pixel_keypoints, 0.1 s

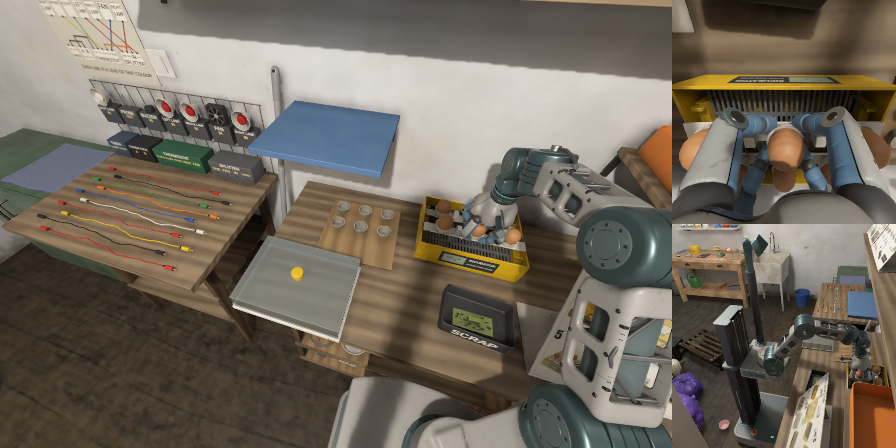R 412 25 765, 4 58 82, -46 -71 53, 38, tips 0 -26 156, 28 0 156, 0 31 157, -29 0 156. Base. Head 18 48. Camera 1548, 0 -67 -74

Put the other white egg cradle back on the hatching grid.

R658474501643520507633505496t500510496i481496491m500478490r520496491 B500500500 E499500
